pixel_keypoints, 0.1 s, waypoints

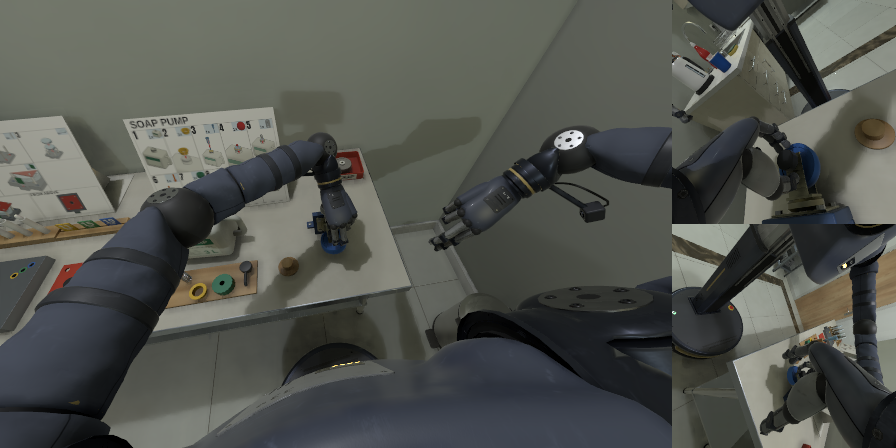R 256 13 493, -22 32 92, -77 53 -36, 96, tips 15 -8 124, 24 102 125, 6 102 126, -10 40 66, -22 39 60. L -7 25 612, -1 57 82, -39 -76 52, 38, tips 15 -20 124, 23 -74 125, 6 -73 125, -10 -42 58, -22 -41 53. Base. Head -16 55. Camera 1416, 0 -57 -82

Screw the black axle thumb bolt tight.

R663476499628488497600528502t500500500i500499500m500500500r500500500l501500500 L495469498489500497504524499t500500500i501500500m500499500r500503504l501502505 B500500499
